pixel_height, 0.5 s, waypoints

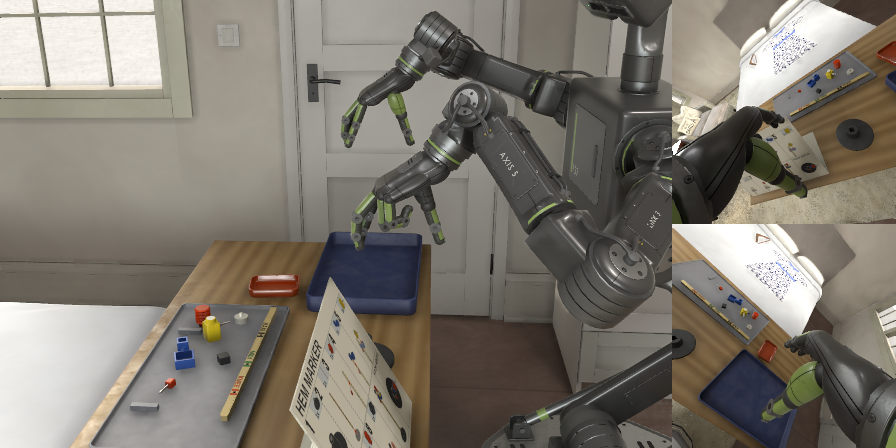R 72 380 1447, -1 100 1, -100 -1 -1, 96, tips 15 -12 123, 21 106 124, 4 106 125, -13 107 122, -28 104 102. L 82 432 1075, -1 100 1, 100 1 1, 96, tips 15 12 123, 23 -106 124, 6 -106 125, -10 -40 67, -21 -39 60. Base. Camera 712, -1 35 94, 100 3 0

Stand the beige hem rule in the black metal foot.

R375140328499500499500 L395235280499500499500t500500500i500500500m500500500r500500500l500500500 B538426569
